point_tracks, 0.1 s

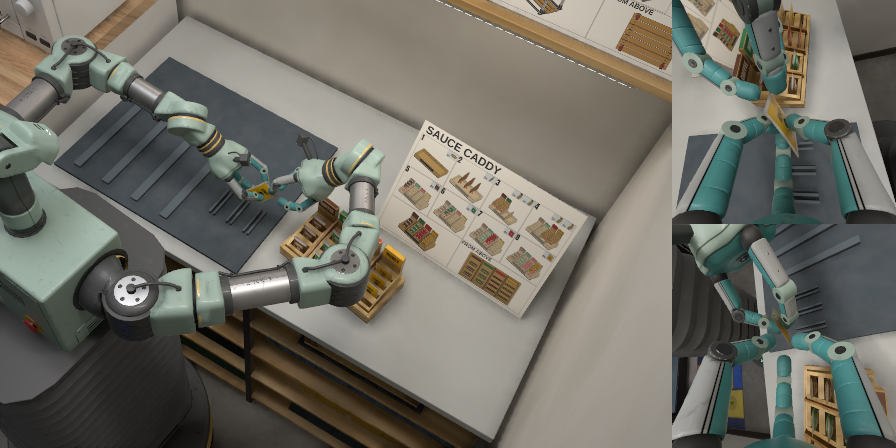R -125 -70 1681, -76 23 61, 65 19 74, 21, tips 0 -19 146, 16 9 147, -16 10 147. L -171 -70 1711, 60 63 48, -22 71 -67, 0, tips 0 11 144, 5 -4 142, -5 -4 142. Base. Camera 1575, 9 -54 -84
0: (319.3, 176.7, 1.608)
1: (272.4, 189.3, 1.666)
2: (285.5, 193.4, 1.696)
3: (0.000, -0.019, 0.146)
4: (0.016, 0.009, 0.147)
5: (-0.016, 0.010, 0.147)
10: (223.7, 156.3, 1.654)
11: (258.2, 195.1, 1.705)
12: (260.7, 189.1, 1.718)
13: (0.000, 0.011, 0.144)
14: (0.005, -0.004, 0.142)
15: (-0.005, -0.004, 0.142)
base: (0.000, 0.000, 0.000)

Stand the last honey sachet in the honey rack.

0: (313.7, 179.3, 1.619)
1: (268.7, 192.2, 1.679)
2: (278.9, 195.2, 1.704)
3: (0.000, -0.015, 0.146)
4: (0.012, 0.007, 0.147)
5: (-0.011, 0.007, 0.147)
10: (223.6, 156.3, 1.653)
11: (257.7, 196.3, 1.702)
12: (261.2, 187.8, 1.721)
13: (0.000, -0.007, 0.134)
14: (-0.012, 0.007, 0.128)
15: (0.012, 0.007, 0.128)
